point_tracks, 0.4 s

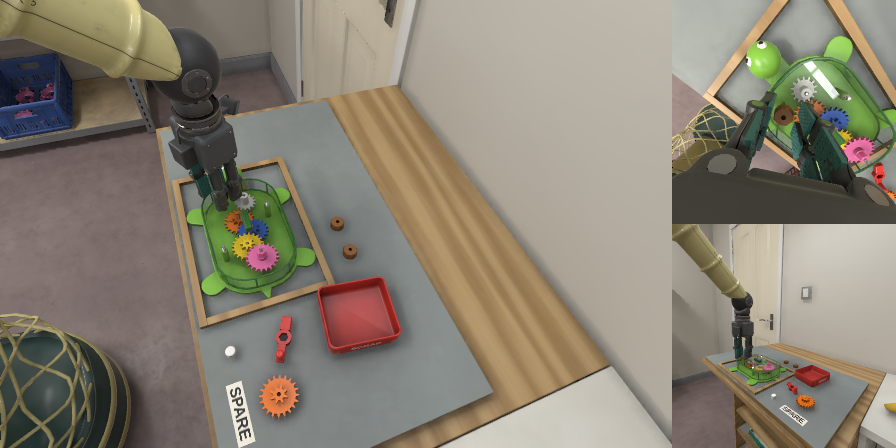R -200 -60 661, -6 58 81, 76 56 -34, 32. Camera 594, 6 -58 -81
0: (203.0, 134.6, 0.563)
1: (208.3, 180.3, 0.670)
2: (228.2, 196.2, 0.652)

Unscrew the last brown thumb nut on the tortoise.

0: (202.5, 134.2, 0.564)
1: (213.9, 184.8, 0.665)
2: (221.6, 190.9, 0.658)
